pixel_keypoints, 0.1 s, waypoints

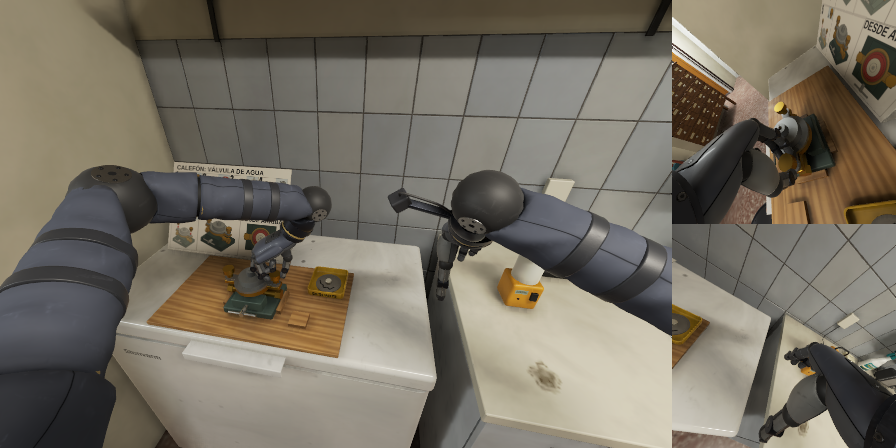R 201 89 496, 0 86 52, 40 -47 78, 96, tips 15 -12 123, 21 106 124, 4 106 125, -13 107 122, -28 104 102. L -149 122 650, 0 86 51, 100 -2 3, 19, tips 16 -29 124, 24 -62 125, 6 -63 125, -10 -41 62, -21 -40 56. Base. Camera 554, 0 -86 -52

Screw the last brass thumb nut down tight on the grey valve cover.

R622485499 L432511500442574493433571508t501482494i499508497m500508497r500500498l501499499 B500500500
